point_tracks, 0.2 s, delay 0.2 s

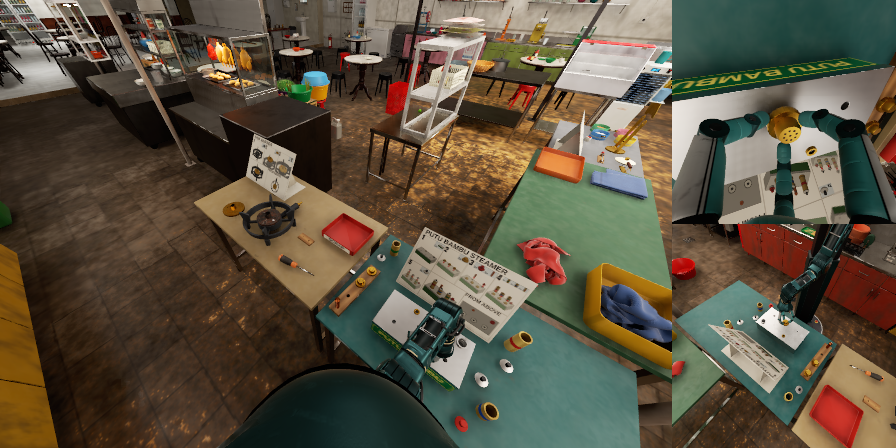R 303 408 794, -9 44 89, -25 -88 41, 41, tips 0 -29 153, 25 14 152, -25 14 152. Base. Camera 971, 0 -69 -72
0: (437.1, 338.9, 0.687)
1: (423.9, 347.7, 0.782)
2: (416.9, 329.0, 0.807)
3: (0.000, -0.029, 0.153)
4: (0.025, 0.014, 0.152)
5: (-0.025, 0.014, 0.152)
base: (0.000, 0.000, 0.000)

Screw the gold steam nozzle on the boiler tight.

0: (443.4, 329.5, 0.706)
1: (428.6, 340.7, 0.797)
2: (413.5, 333.0, 0.797)
4: (0.024, 0.014, 0.152)
5: (-0.025, 0.015, 0.152)
